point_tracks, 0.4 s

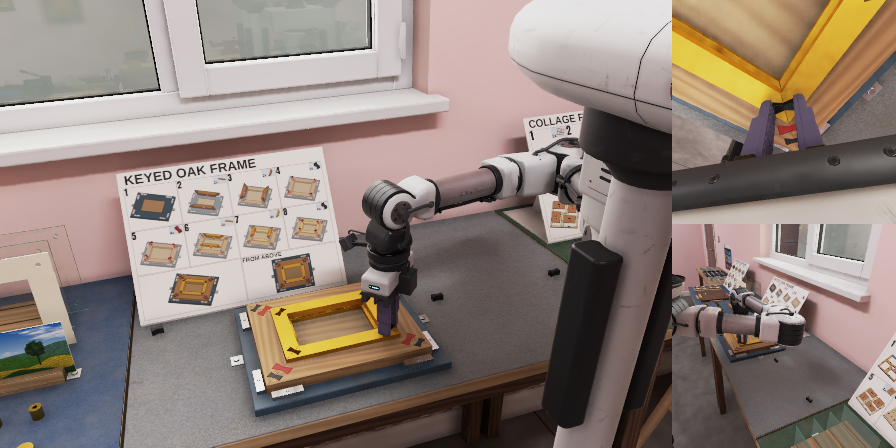R 90 171 912, 4 90 44, 47 -41 78, 21. Base. Camera 613, -5 -90 -44
0: (387.4, 262.1, 0.859)
1: (382.4, 329.1, 0.896)
2: (391.7, 316.0, 0.928)
base: (0.000, 0.000, 0.000)

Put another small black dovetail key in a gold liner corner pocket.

0: (387.4, 262.2, 0.859)
1: (380.6, 331.7, 0.890)
2: (393.3, 313.7, 0.934)
